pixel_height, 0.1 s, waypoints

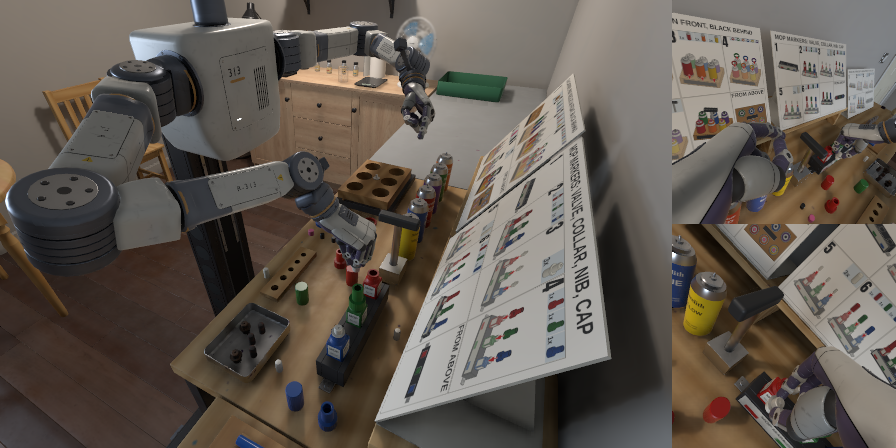R 39 479 517, 2 100 0, 98 -2 -22, 1, tips 15 35 125, 16 60 126, 7 44 66, -10 41 59, -21 41 53. L 159 317 805, -56 64 -52, -68 0 74, 0, tips 33 -78 95, 28 -110 121, 5 -40 64, -9 -38 59, -22 -37 55. Base. Camera 601, 0 60 80, 100 1 0

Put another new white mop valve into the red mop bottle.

R371256145500500502499t501508498i501492498m500501498r501499500l500500500 L400130284500498499500t500500500i500499499m500500500r500500499l500500500 B500501500
